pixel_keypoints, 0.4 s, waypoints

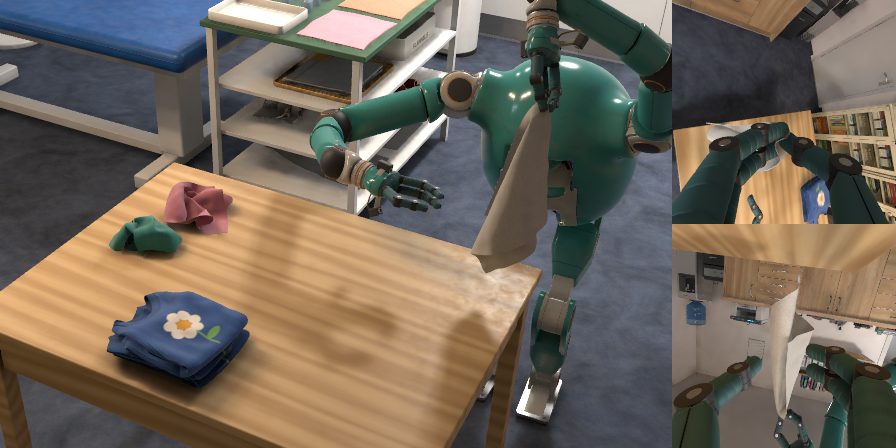R 191 -44 1953, 82 38 -43, 54 -26 80, 45, tips 0 -32 145, 12 31 146, -12 31 147. L 384 -219 1744, -3 98 -20, -51 -19 -84, 0, tips 0 3 142, 12 -4 144, -12 -7 145. Base. Camera 1978, 2 -84 -55

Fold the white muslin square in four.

R543436500582474499599461501t500500500i500500500m500500500 Lt500491495i500506497m500510495 B500500500
